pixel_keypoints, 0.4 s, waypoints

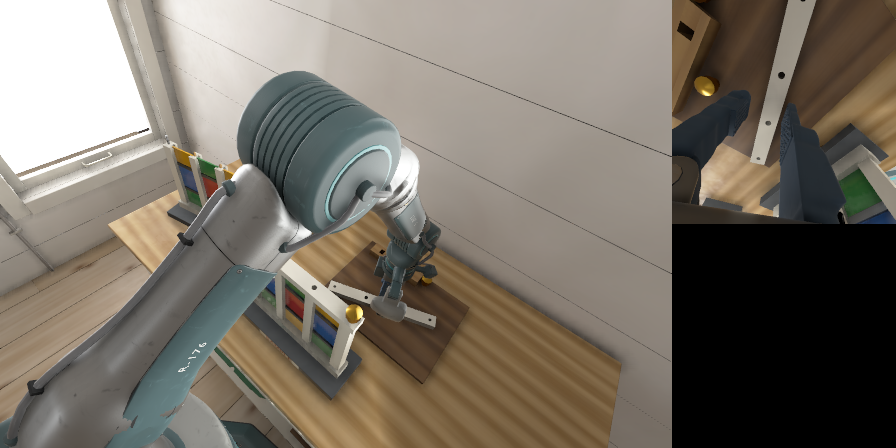R 119 183 787, -11 67 73, -32 68 -66, 42. Base. Camera 1500, 11 -67 -73

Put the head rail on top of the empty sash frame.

R553586552 B500500500
